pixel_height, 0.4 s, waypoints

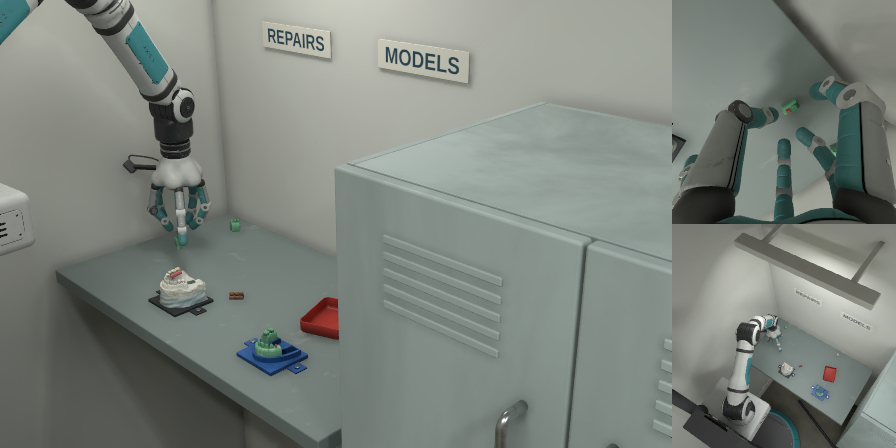R -335 634 1605, -4 100 6, 87 0 50, 33, tips 0 -24 147, 56 -18 147, 14 19 147, -14 20 146, -111 -36 129. Base. Camera 695, -1 37 93, 100 2 0

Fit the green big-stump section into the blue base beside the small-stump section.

R178221058500500500501t500500500i501500501m500500500r500500500l500500500
